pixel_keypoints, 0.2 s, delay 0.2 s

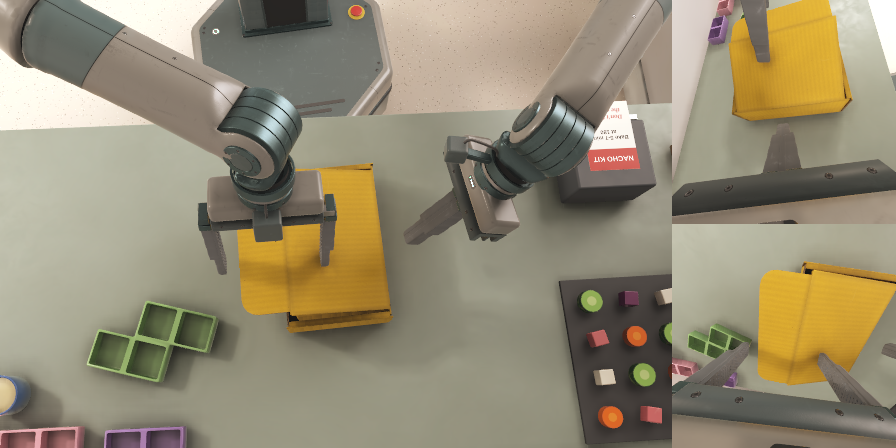R -85 48 792, -3 53 85, 99 -7 9, 128. L 116 16 846, -48 44 76, -19 -90 40, 0. Base. Camera 899, 1 -27 -96

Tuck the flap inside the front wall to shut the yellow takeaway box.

R466467463389541443503546479 L633457500 B500500500
